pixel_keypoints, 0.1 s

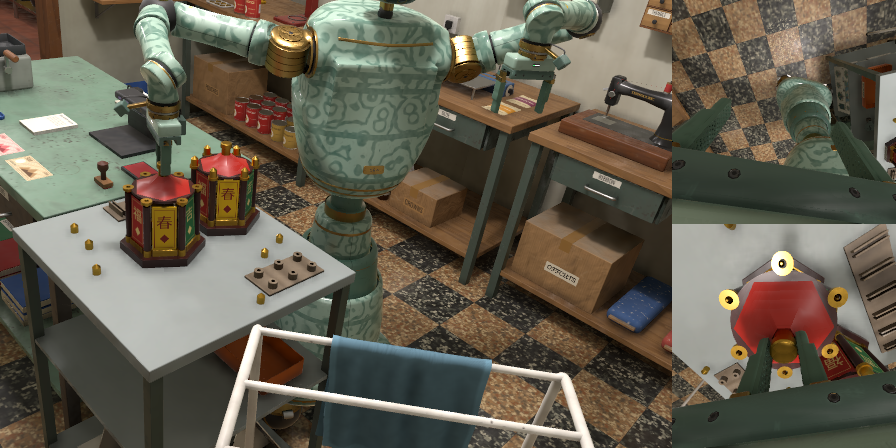R -382 -128 1408, -14 86 49, -45 -50 74, 27. L 422 -271 1480, -13 86 49, -94 5 -33, 110. Base. Camera 852, 13 -86 -50

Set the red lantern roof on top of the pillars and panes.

R328338501329420504326410498 L693249500 B500500500
